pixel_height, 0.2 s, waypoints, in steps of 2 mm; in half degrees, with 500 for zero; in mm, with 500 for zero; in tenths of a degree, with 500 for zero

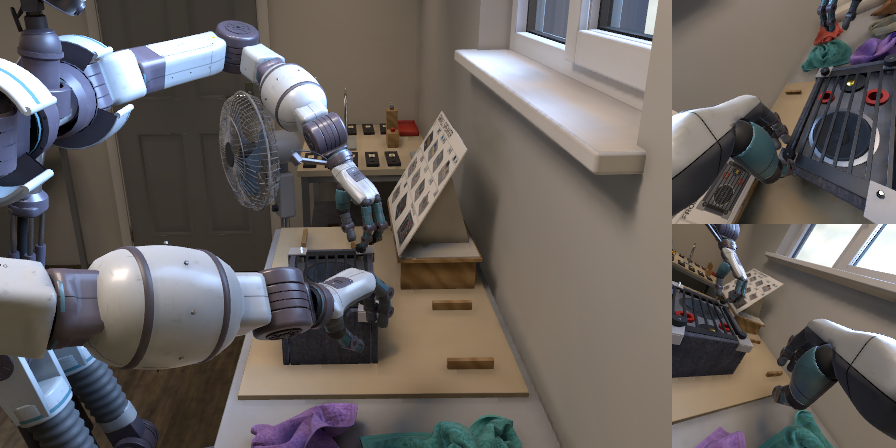R 36 553 925, 32 88 34, 60 -47 65, 36, tips 21 29 153, 34 86 155, 9 86 154. L 40 566 1358, 2 100 -2, -72 3 69, 28, tips 21 -34 153, 33 -82 155, 9 -82 154. Base. Camera 1588, -1 37 93, 100 3 0

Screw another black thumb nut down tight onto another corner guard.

R365328518t500499500i500501500m500501501 L358236511500478500499t500500500i500500500m500500500 B500500500
